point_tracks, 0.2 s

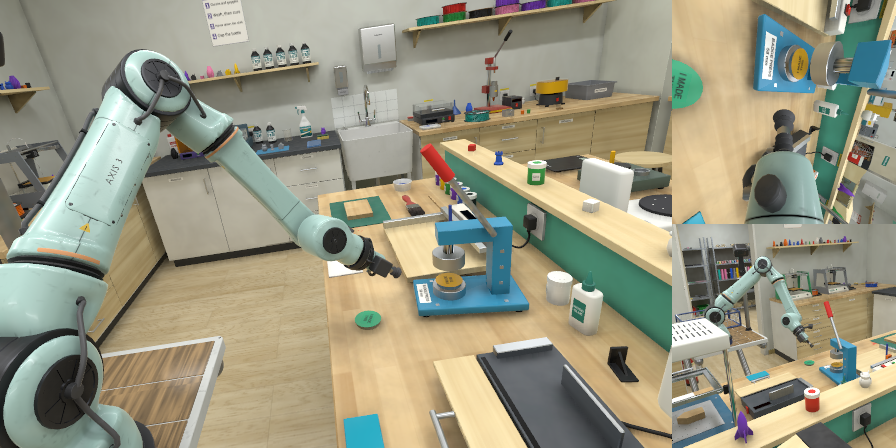R 131 104 809, 77 40 50, 48 -87 -4, 40. Camera 1423, -13 -91 -39
0: (354.7, 251.5, 0.749)
1: (389.4, 284.1, 0.811)
2: (403.2, 259.7, 0.808)

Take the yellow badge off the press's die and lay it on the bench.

0: (366.9, 257.9, 0.787)
1: (401.8, 286.4, 0.847)
2: (414.6, 262.9, 0.841)
